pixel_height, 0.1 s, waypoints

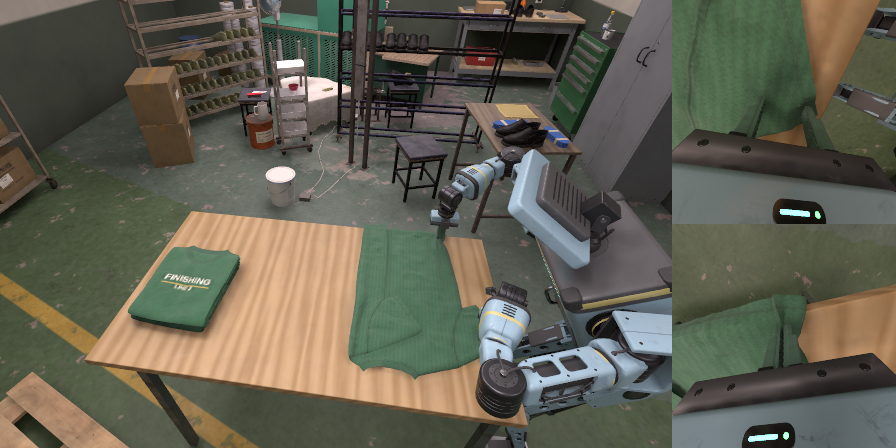R 455 1030 1129, 0 100 -1, 99 0 -14, 3. L 511 1030 642, 1 100 -1, 99 -1 -13, 52. Base. Camera 1045, 1 65 76, 100 -1 0

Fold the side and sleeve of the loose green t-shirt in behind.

R439235012500500500501 L488337011501501500497 B500499500
